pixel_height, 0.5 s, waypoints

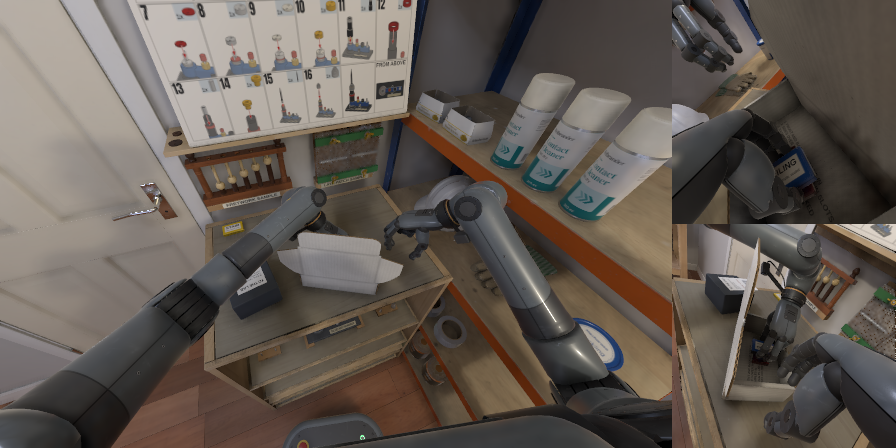R 170 498 376, -13 98 -13, -83 -3 56, 44, tips 17 16 123, 26 77 124, 6 77 124, -13 40 67. L -3 611 415, -2 99 -12, -99 0 17, 41, tips 17 -17 123, 26 -74 124, 6 -74 124, -14 -43 56. Base. Head -7 47. Camera 654, 0 73 68, 100 0 0

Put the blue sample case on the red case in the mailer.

R401248156500500500501t500500500i500500500m500500500r500500500 L334260045500500500503t500502500i500498500m500499500r500500500 B500500500
